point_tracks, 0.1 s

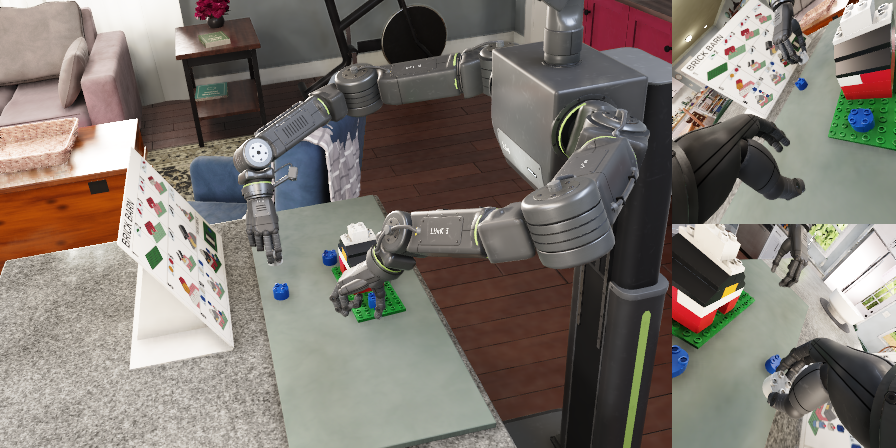R -127 60 1479, 9 86 50, 14 48 -86, 24, tips 13 23 104, 20 59 105, 4 59 105, -8 34 52, -18 33 47. L 45 152 1263, 9 86 50, 93 10 -34, 45, tips 12 -11 104, 20 -68 105, 5 -68 105, -8 -34 53, -18 -33 49. Base. Camera 853, -9 -86 -50
0: (264.9, 200.7, 1.420)
1: (272.3, 246.7, 1.498)
2: (273.8, 257.7, 1.460)
3: (0.013, 0.023, 0.104)
4: (0.020, 0.059, 0.105)
5: (0.004, 0.059, 0.105)
6: (-0.008, 0.034, 0.052)
7: (-0.018, 0.033, 0.047)
10: (355.6, 252.1, 1.203)
11: (378.6, 312.4, 1.252)
12: (343.6, 307.2, 1.274)
13: (0.012, -0.011, 0.104)
14: (0.020, -0.068, 0.105)
15: (0.005, -0.068, 0.105)
16: (-0.008, -0.034, 0.053)
17: (-0.018, -0.033, 0.049)
base: (0.000, 0.000, 0.000)

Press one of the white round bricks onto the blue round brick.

0: (290.6, 187.5, 1.365)
1: (296.8, 237.9, 1.437)
2: (299.9, 245.0, 1.412)
3: (0.016, 0.050, 0.093)
4: (0.018, 0.044, 0.101)
5: (0.004, 0.044, 0.099)
6: (-0.008, 0.034, 0.051)
7: (-0.017, 0.033, 0.046)
10: (353.9, 253.6, 1.194)
11: (377.4, 314.3, 1.243)
12: (341.7, 309.4, 1.264)
16: (-0.008, -0.034, 0.055)
